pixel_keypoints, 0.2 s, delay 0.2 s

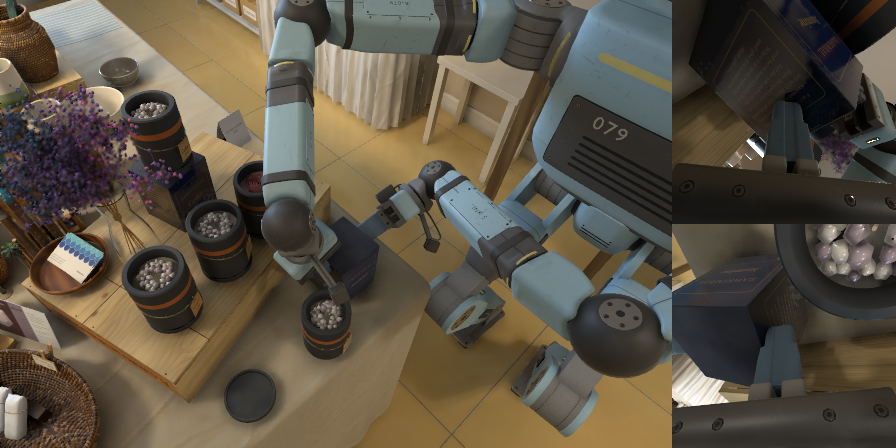R -30 74 776, 22 42 88, -69 71 -16, 0. L 57 16 839, -81 58 -1, 1 -1 -100, 0. Camera 1515, 2 -63 -78

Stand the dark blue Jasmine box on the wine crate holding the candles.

R464500464488536469481548469 L579442465528498464527498465
